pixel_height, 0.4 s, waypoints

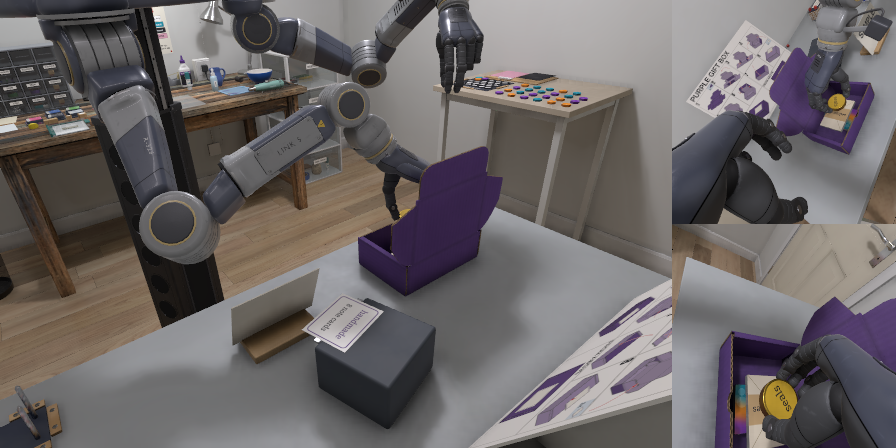R 118 373 685, 2 100 0, 100 -2 10, 40, tips 15 20 124, 21 75 126, 4 75 125, -12 68 121, -27 71 109. L 217 192 884, 1 100 -6, -1 6 100, 50, tips 15 -14 125, 23 -79 126, 6 -79 125, -10 -40 66, -22 -39 60. Base. Camera 473, -2 50 87, 100 5 0

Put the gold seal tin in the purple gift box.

R417233060500500500485t501514498i500491499m500495499r500501500l500500500 L448082280500500500499t500500500i500500500m500500501r500500500l500500500 B500500500
